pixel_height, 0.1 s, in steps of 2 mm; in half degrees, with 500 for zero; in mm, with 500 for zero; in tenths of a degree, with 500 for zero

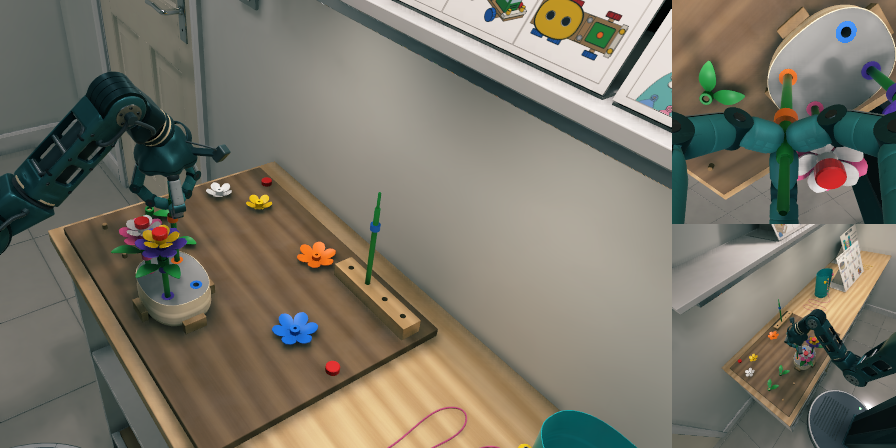R -232 649 868, 2 100 2, -56 3 -83, 5, tips 0 -9 135, 10 6 136, -11 6 135. Base. Camera 1634, 4 61 80, 100 -7 0

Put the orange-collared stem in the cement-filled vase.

R172209493500500500505t500497500i502501500m497501500 B500500500
